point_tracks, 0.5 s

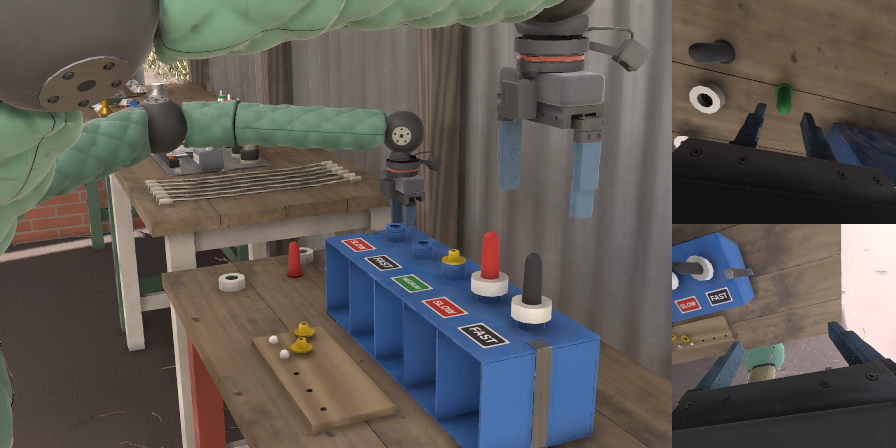R 210 -34 820, 2 96 29, 37 27 -89, 110. L 140 14 1695, 2 96 29, 37 26 -89, 46. Base. Camera 611, -2 -96 -29
0: (548.8, 69.5, 0.785)
1: (506.1, 175.7, 0.878)
2: (583.2, 205.1, 0.762)
10: (401.9, 173.6, 1.660)
11: (408.9, 233.8, 1.666)
12: (394.8, 225.3, 1.725)
base: (0.000, 0.000, 0.000)

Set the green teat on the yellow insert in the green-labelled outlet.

0: (548.9, 69.5, 0.785)
1: (506.1, 175.8, 0.878)
2: (583.3, 205.2, 0.762)
10: (401.7, 199.7, 1.675)
11: (408.8, 259.2, 1.681)
12: (394.8, 249.9, 1.740)
